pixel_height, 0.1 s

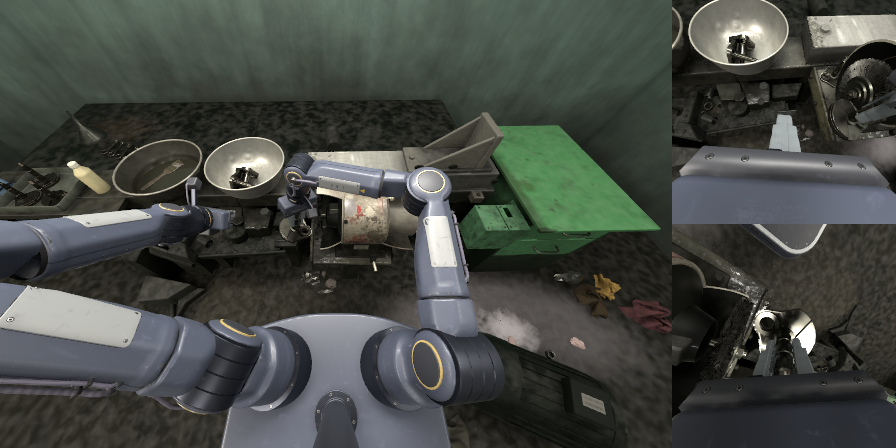R -134 623 431, -19 98 -4, -80 -18 -58, 23. L -323 553 408, 12 74 66, 98 -1 -18, 0. Base. Head 0 56. Camera 849, 0 83 56, 100 0 0

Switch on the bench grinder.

R295219229500500501477 L229213296 B500500500
